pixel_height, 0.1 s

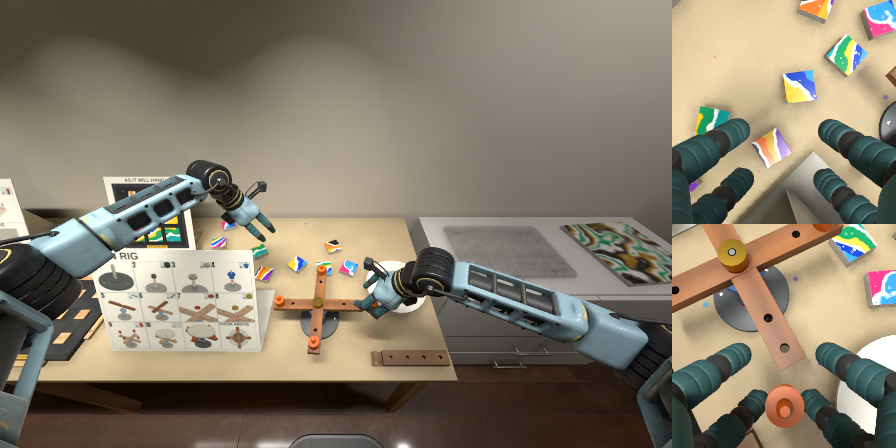R 83 535 290, -42 87 24, 49 0 87, 40, tips 19 -28 131, 19 28 131, -19 19 134, -19 -18 134. L -220 465 474, 24 94 24, 70 0 -71, 42, tips 19 29 131, 19 -29 131, -19 -28 131, -19 28 131. Base. Head 0 43. Camera 698, 0 68 73, 100 0 0

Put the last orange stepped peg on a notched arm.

R351293155501502500499t500500500i500500500m500489497r500512497 L261228233500500500500t500500500i500500500m500500500r500500500 B500500500
